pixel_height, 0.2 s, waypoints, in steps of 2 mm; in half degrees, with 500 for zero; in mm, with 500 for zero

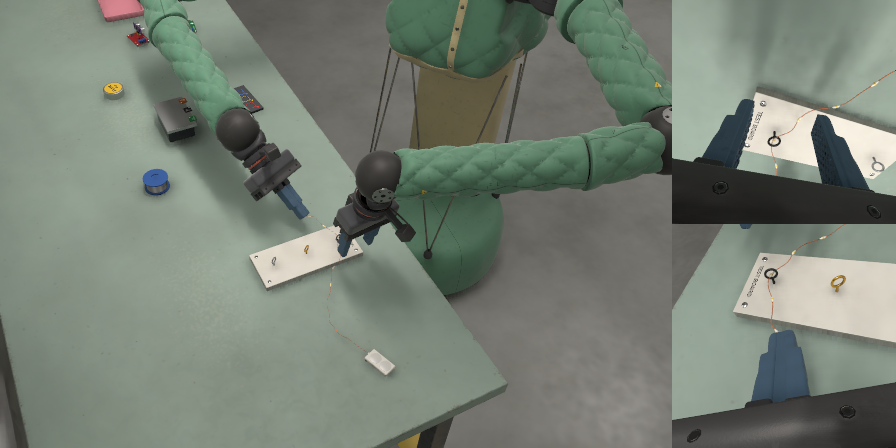R -41 1035 974, 62 60 -49, -62 -1 -79, 0. L 67 1016 875, -15 98 12, -82 -6 -57, 51. Camera 1876, 2 74 67, 100 -3 0

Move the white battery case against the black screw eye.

R268185427525500532500 L365259429493494489500
